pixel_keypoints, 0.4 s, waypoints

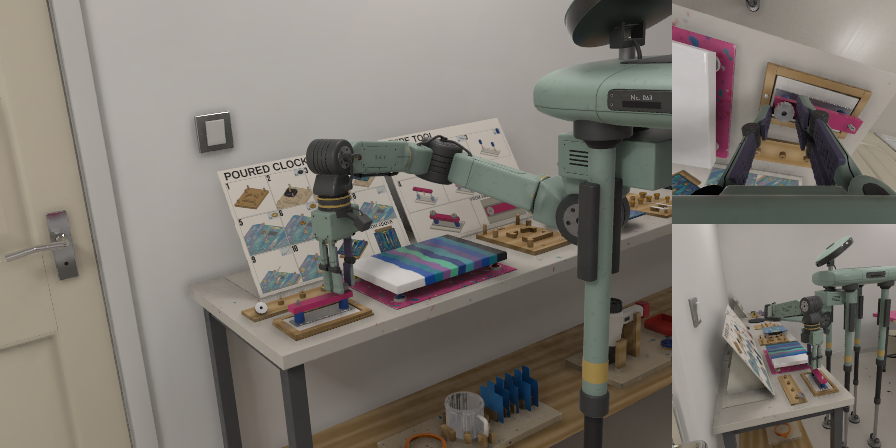R 10 110 1365, 9 96 26, -69 25 -68, 31. Base. Camera 539, -9 -96 -26

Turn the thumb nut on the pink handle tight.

R499494500503576505505589495
